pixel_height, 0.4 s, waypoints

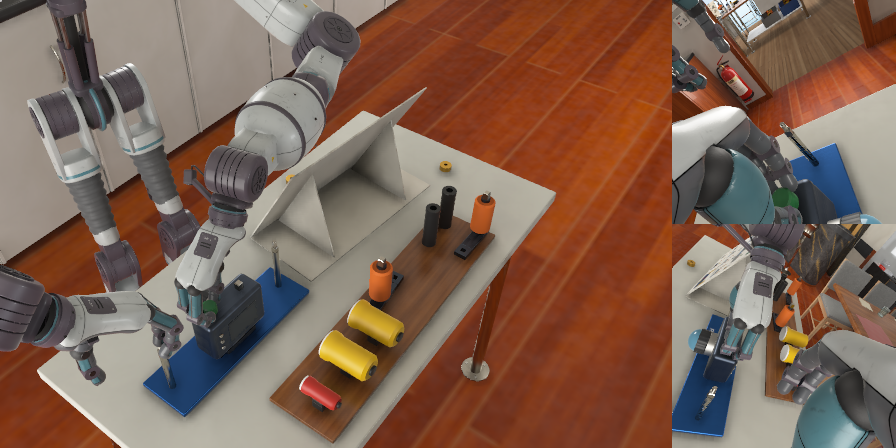R -303 818 558, 0 100 0, 84 0 55, 77, tips 22 9 153, 34 107 155, 9 106 155. L -230 934 750, 2 100 0, 41 -1 91, 16, tips 23 -40 153, 33 -75 153, 9 -76 154. Base. Camera 1080, 0 70 71, 100 0 0

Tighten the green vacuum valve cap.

R129357262500500500501t500500500i500500500m500501500 L208304146501574502486t498484495i499504499m500507498 B500500500
